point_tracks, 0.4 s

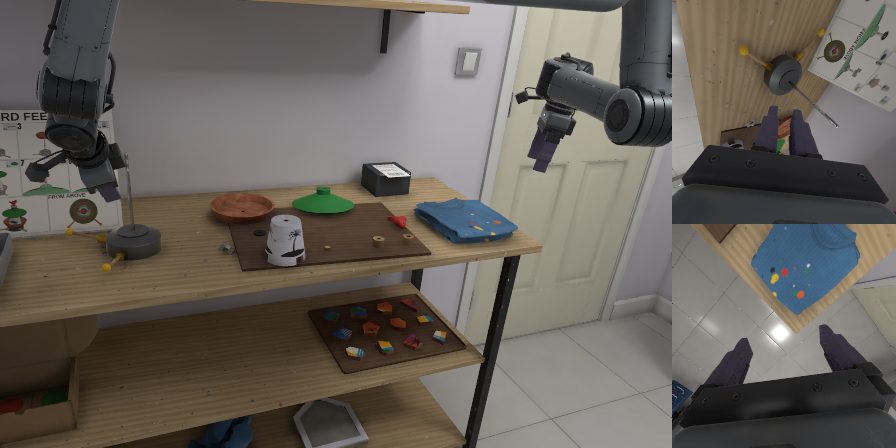R 489 -156 1286, -22 87 44, 20 -40 89, 94. L -430 -66 1008, -10 44 89, -39 -85 37, 20. Base. Camera 576, 7 -91 -40
0: (556.2, 111.3, 1.233)
1: (539.9, 166.2, 1.235)
2: (533.3, 152.3, 1.337)
10: (89.4, 153.4, 0.901)
11: (106.7, 179.8, 1.015)
12: (111.4, 196.9, 1.001)
base: (0.000, 0.000, 0.000)

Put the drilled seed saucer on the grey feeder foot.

0: (556.2, 111.3, 1.233)
1: (539.8, 166.2, 1.235)
2: (533.3, 152.3, 1.337)
10: (106.8, 151.2, 0.925)
11: (121.6, 176.1, 1.041)
12: (124.4, 193.5, 1.026)
